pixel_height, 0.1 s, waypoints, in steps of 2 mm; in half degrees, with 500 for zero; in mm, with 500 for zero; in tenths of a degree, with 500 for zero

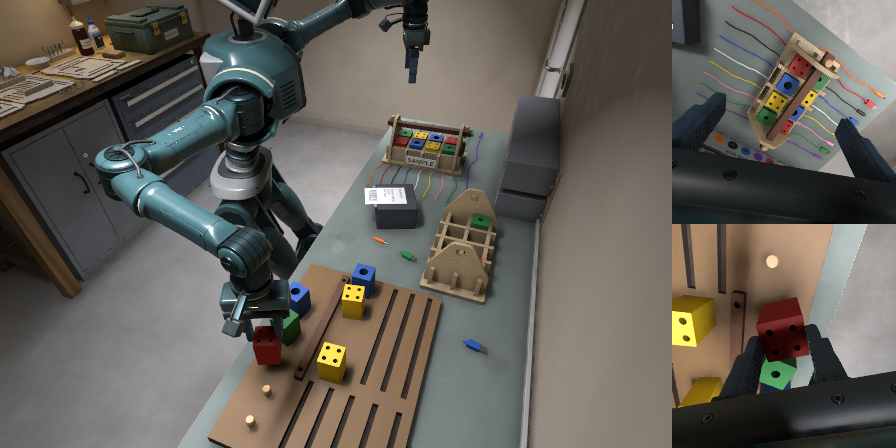R -154 636 442, 0 100 0, -100 0 -3, 43. L 205 436 1201, 0 100 0, 5 0 100, 110. Base. Camera 1599, -2 65 76, 100 3 0

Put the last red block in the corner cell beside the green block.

R266321495500499500490 L409070581 B500500500
